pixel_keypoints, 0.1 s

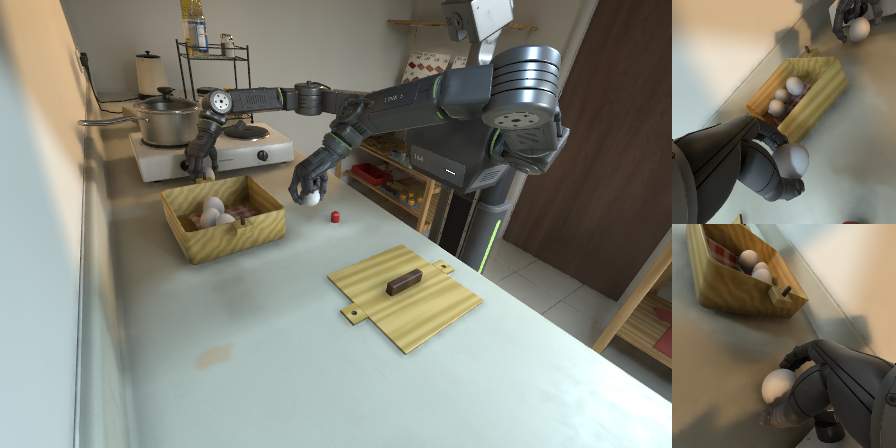R -362 -135 897, -7 85 52, -32 48 -82, 56, tips 13 5 105, 19 74 105, 6 74 105, -8 34 56, -17 33 50. L -61 -60 717, -7 85 52, 91 -16 39, 36, tips 13 -13 104, 20 -61 105, 6 -61 105, -8 -34 52, -17 -33 47. Base. Camera 403, 7 -85 -52

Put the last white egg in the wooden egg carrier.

R365363500380419504361435496t500500500i500500500m500500500r500500500l499500500 L459354448468438445449438460t501482497i499510498m500509497r500500499l500500499 B500500500
